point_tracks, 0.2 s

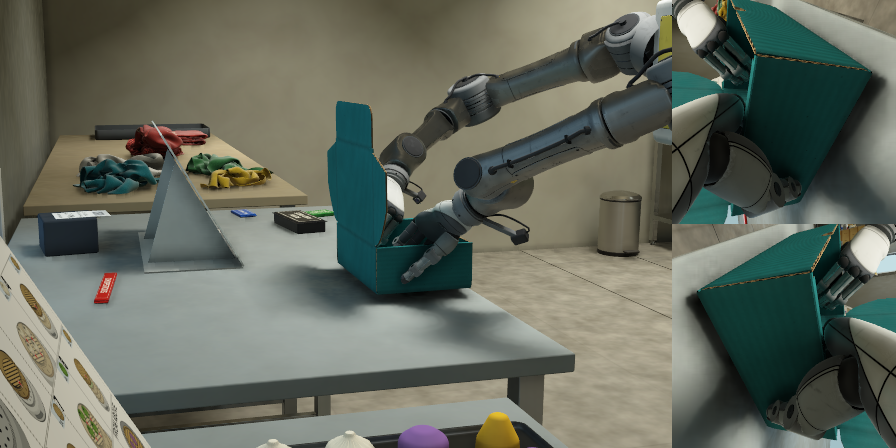R 51 42 1771, -64 77 -4, 26 17 -95, 4, tips 17 41 134, 26 61 135, 7 61 135, -11 61 132. L 118 85 1527, -64 77 -5, 27 16 -95, 4, tips 17 -41 134, 24 -61 135, 6 -62 135, -11 -62 131. Base. Camera 1182, 0 -98 -18
0: (399.9, 197.7, 1.776)
1: (359.2, 243.5, 1.782)
2: (362.8, 245.8, 1.760)
3: (0.017, 0.041, 0.134)
4: (0.026, 0.061, 0.135)
5: (0.007, 0.061, 0.135)
6: (-0.011, 0.061, 0.132)
10: (449.5, 218.9, 1.533)
11: (407.0, 274.8, 1.516)
12: (402.2, 271.9, 1.539)
13: (0.017, -0.041, 0.134)
14: (0.024, -0.061, 0.135)
15: (0.006, -0.062, 0.135)
16: (-0.011, -0.062, 0.131)
base: (0.000, 0.000, 0.000)

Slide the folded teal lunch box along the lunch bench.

0: (385.7, 197.3, 1.794)
1: (345.3, 242.4, 1.799)
2: (348.0, 244.4, 1.780)
3: (0.020, 0.069, 0.122)
4: (0.023, 0.048, 0.129)
5: (0.006, 0.053, 0.131)
6: (-0.011, 0.055, 0.130)
10: (431.7, 217.9, 1.548)
11: (388.9, 272.9, 1.532)
12: (385.1, 270.4, 1.551)
13: (0.018, -0.066, 0.123)
14: (0.023, -0.048, 0.129)
15: (0.006, -0.053, 0.131)
16: (-0.011, -0.059, 0.130)
